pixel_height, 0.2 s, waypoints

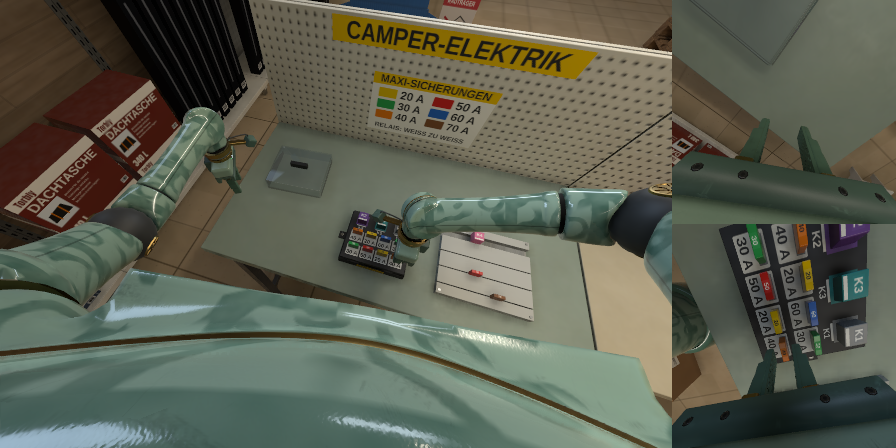R 170 617 237, -1 100 0, 30 1 95, 23. L -300 589 456, 0 100 0, 21 0 -98, 40. Base. Camera 685, 0 88 47, 100 0 0

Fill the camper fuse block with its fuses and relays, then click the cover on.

R402249100500500500500 L236182096 B500500500
